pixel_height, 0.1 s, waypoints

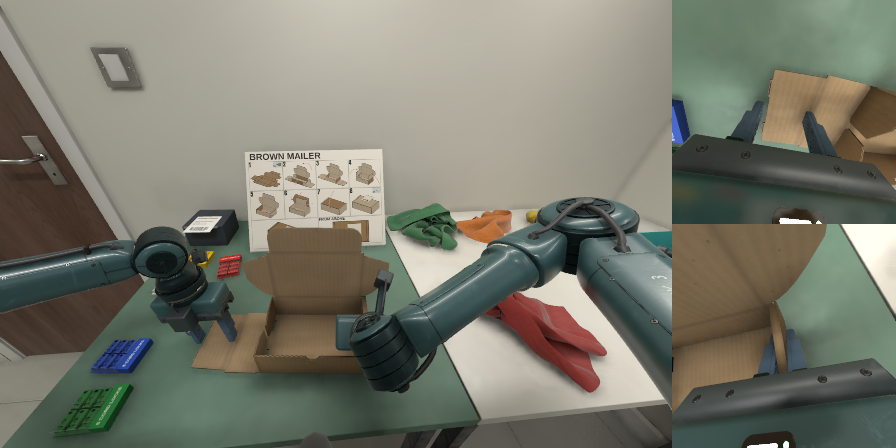R 57 410 285, 2 73 68, 100 0 -2, 9. L -238 416 262, 10 99 0, 99 -10 -1, 56. Base. Camera 432, 0 52 85, 100 0 0

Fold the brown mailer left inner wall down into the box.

R363324011505501499491 L218334013502499500499 B500500500
